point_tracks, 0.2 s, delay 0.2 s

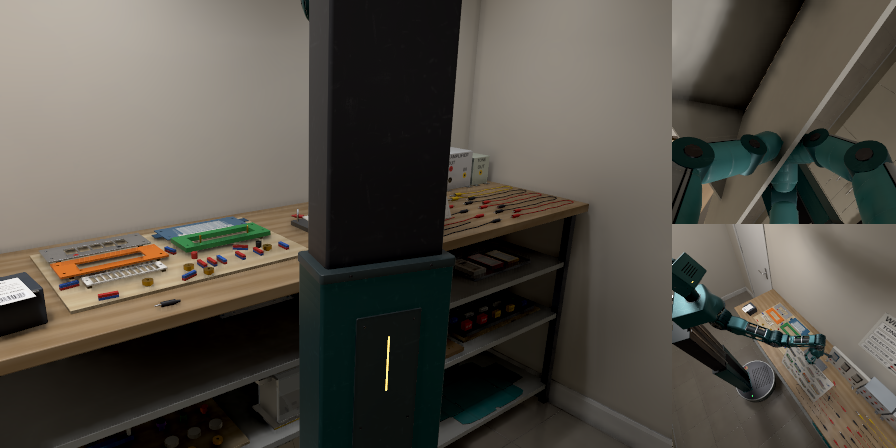R 126 -268 1554, 26 96 -7, 57 -21 -79, 0, tips 0 -11 149, 5 3 147, -5 3 147. Base. Camera 503, 2 -96 -29
0: (368.5, 87.6, 1.563)
1: (377.7, 129.1, 1.562)
2: (382.2, 126.6, 1.546)
3: (0.000, -0.011, 0.149)
4: (0.005, 0.003, 0.147)
5: (-0.005, 0.003, 0.147)
base: (0.000, 0.000, 0.000)

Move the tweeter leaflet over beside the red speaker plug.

0: (377.8, 64.2, 1.530)
1: (383.5, 108.7, 1.554)
2: (392.8, 104.4, 1.516)
3: (0.000, 0.014, 0.132)
4: (-0.022, -0.012, 0.123)
5: (0.020, -0.012, 0.123)
